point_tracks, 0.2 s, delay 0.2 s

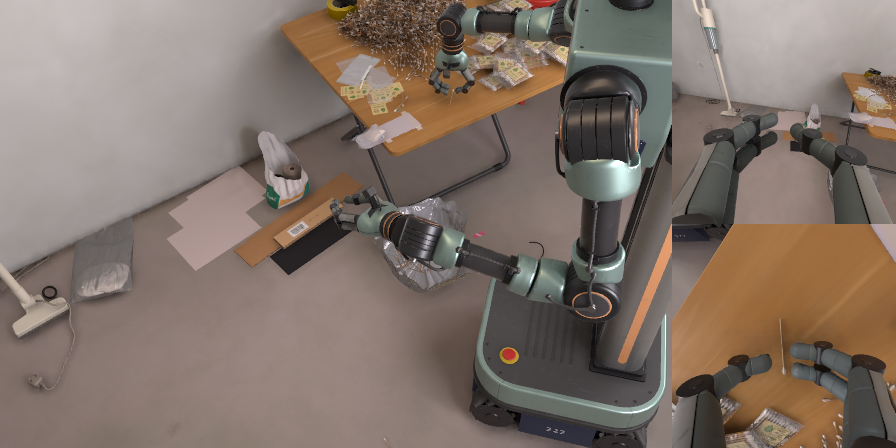R 331 -379 2011, 10 66 75, -96 -13 25, 18, tips 0 -21 130, 12 14 131, -12 15 131. L 18 -42 1480, -60 -29 75, 75 -54 39, 13, tips 0 16 145, 12 -15 146, -12 -14 147. Camera 1853, -10 -66 -75
0: (451.1, 56.3, 1.921)
1: (456.6, 91.8, 2.006)
2: (443.5, 90.6, 2.015)
3: (0.000, -0.021, 0.130)
4: (0.012, 0.014, 0.131)
5: (-0.012, 0.015, 0.131)
10: (380.3, 219.7, 1.390)
11: (349.5, 199.1, 1.486)
12: (337.9, 207.3, 1.474)
13: (0.000, 0.016, 0.145)
14: (0.012, -0.015, 0.146)
15: (-0.012, -0.014, 0.147)

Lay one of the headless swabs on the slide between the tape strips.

0: (451.4, 57.5, 1.924)
1: (455.9, 92.8, 2.010)
2: (444.8, 91.8, 2.018)
3: (0.000, -0.015, 0.130)
4: (0.012, 0.014, 0.130)
5: (-0.012, 0.014, 0.131)
10: (380.1, 219.7, 1.390)
11: (349.4, 199.1, 1.486)
12: (337.7, 207.4, 1.474)
15: (-0.012, -0.015, 0.146)
